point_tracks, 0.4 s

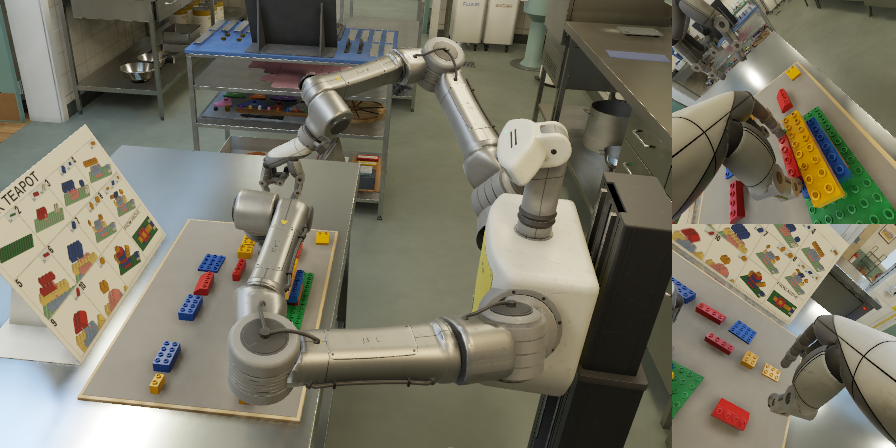R -127 -66 1495, -4 86 50, -99 -10 10, 24, tips 14 22 134, 16 79 136, 7 47 80, -11 43 71. L -131 99 1374, -5 86 51, -10 50 -86, 39, tips 12 -12 134, 17 -87 135, 7 -48 68, -11 -47 60. Base. Camera 1702, 3 -87 -50
0: (280.3, 147.4, 1.435)
1: (289.7, 195.9, 1.493)
2: (271.1, 194.0, 1.498)
3: (0.014, 0.022, 0.134)
4: (0.016, 0.079, 0.136)
5: (0.007, 0.047, 0.080)
6: (-0.011, 0.043, 0.071)
10: (273.9, 220.9, 1.313)
11: (271.4, 277.0, 1.348)
12: (276.4, 261.5, 1.399)
13: (0.012, -0.012, 0.134)
14: (0.017, -0.087, 0.135)
15: (0.007, -0.048, 0.068)
16: (-0.011, -0.047, 0.060)
base: (0.000, 0.000, 0.000)

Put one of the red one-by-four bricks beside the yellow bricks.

0: (280.3, 147.5, 1.435)
1: (289.6, 195.9, 1.493)
2: (271.1, 194.0, 1.497)
5: (0.007, 0.047, 0.079)
6: (-0.011, 0.044, 0.071)
10: (274.1, 223.0, 1.315)
11: (272.1, 276.9, 1.357)
12: (275.8, 265.4, 1.395)
13: (0.015, -0.041, 0.129)
14: (0.019, -0.059, 0.129)
16: (-0.011, -0.046, 0.060)
